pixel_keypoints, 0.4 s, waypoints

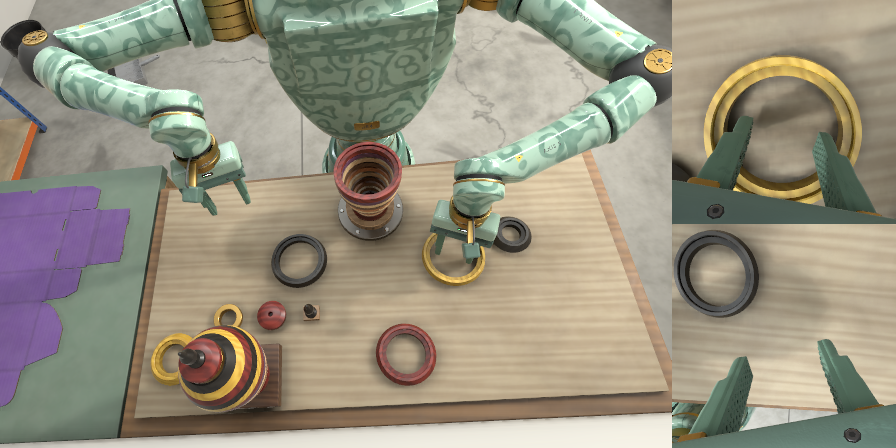R -202 -41 766, 15 55 82, -94 33 -5, 55. L 238 57 817, 5 60 80, -93 -27 26, 51. Base. Camera 1679, -11 -43 -90

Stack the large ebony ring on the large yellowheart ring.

R366402500 L629487502593531506641552497 B500500500
